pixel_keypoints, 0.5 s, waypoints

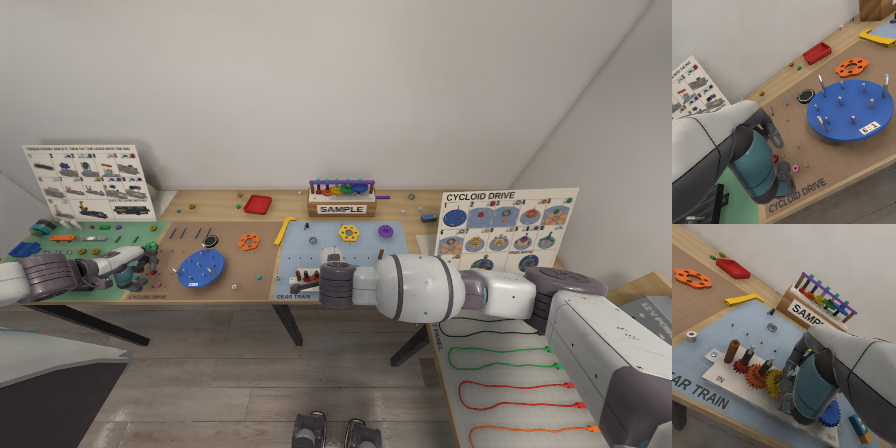R -19 168 738, -1 59 81, 0 -81 59, 0, tips 24 43 133, 27 71 135, 9 56 79. L -594 165 713, 0 64 77, 0 77 -64, 14, tips 24 -34 133, 26 -82 135, 8 -54 92. Base. Head 9 50. Camera 711, 0 -64 -76

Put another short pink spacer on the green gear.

R493549502493579502493570502t501505499i501495498m500500500 L299563564321594561325584551t500499500i500502500m500499500 B500500500
